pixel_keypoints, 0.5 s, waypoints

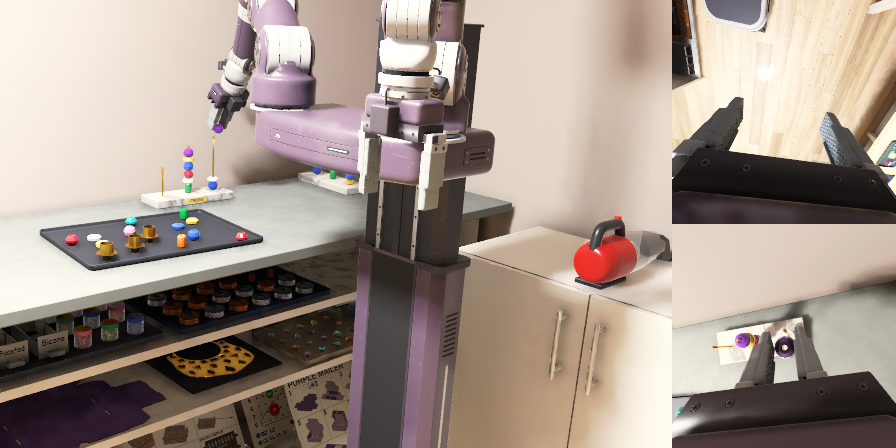R -325 -276 2151, -40 69 61, 75 -14 65, 27. L 80 -42 1024, -5 96 26, 69 23 -69, 94. Base. Camera 534, 5 -96 -26

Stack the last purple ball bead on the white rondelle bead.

R390304510371355511383355508 L567313500594464500529438500 B500500500
